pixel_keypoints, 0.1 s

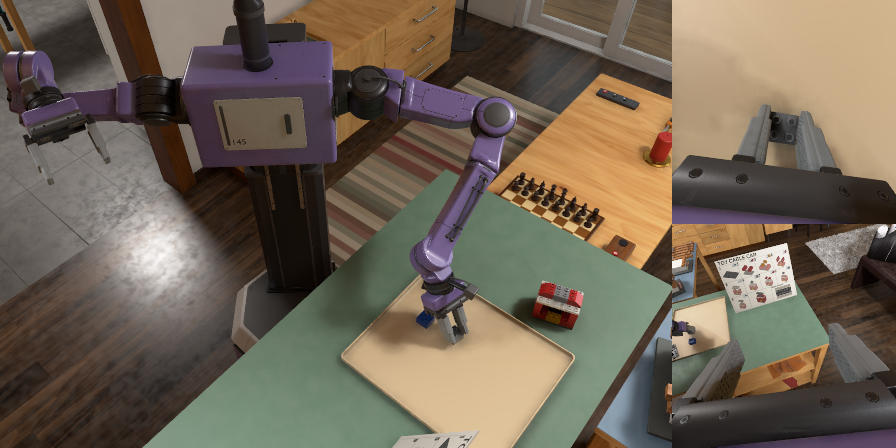R -473 -107 1102, 50 85 -15, -82 41 -41, 94. L 279 251 1400, 33 87 35, -82 45 -35, 30. Camera 2033, -5 -67 -74

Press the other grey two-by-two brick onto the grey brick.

R215331500 L604595500612666502624653498
